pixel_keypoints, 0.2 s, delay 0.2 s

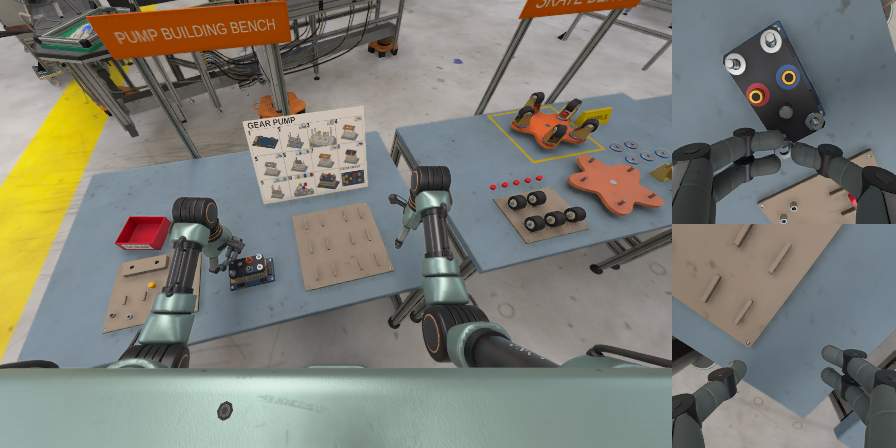R 213 32 767, 0 55 83, 58 -68 45, 69, tips 0 -44 146, 12 43 147, -12 43 146. L -319 109 757, -1 58 82, -32 77 -55, 7, tips 0 14 131, 12 -9 131, -12 -10 131. Base. Head 0 56. Camera 777, 0 -55 -83

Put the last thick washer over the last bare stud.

R579479500t500500500i500500500m500500500 L382517511393556505396549500t500495497i500502500m500504499 B500500500 E501500
